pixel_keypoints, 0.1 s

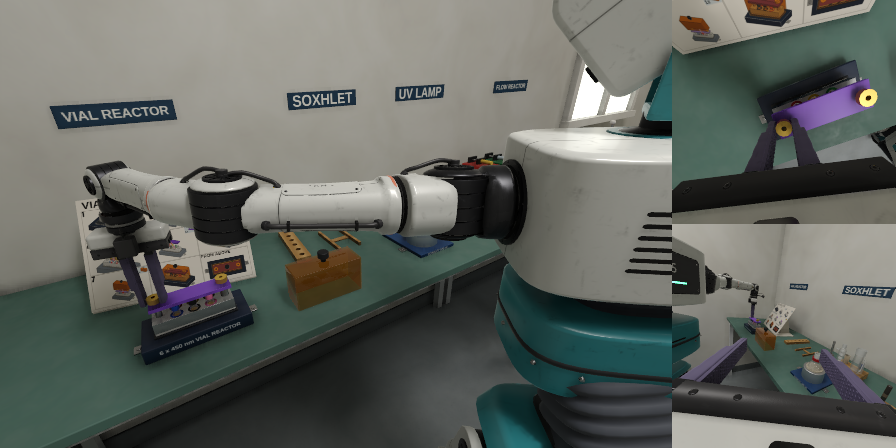R 571 -104 776, -99 7 12, 8 -43 90, 128. L -390 157 656, 5 91 41, 95 -16 25, 26. Base. Camera 1331, -5 -91 -41

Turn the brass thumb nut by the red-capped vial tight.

R775431499742452500708425500 L300535498326609485310608513 B500500500
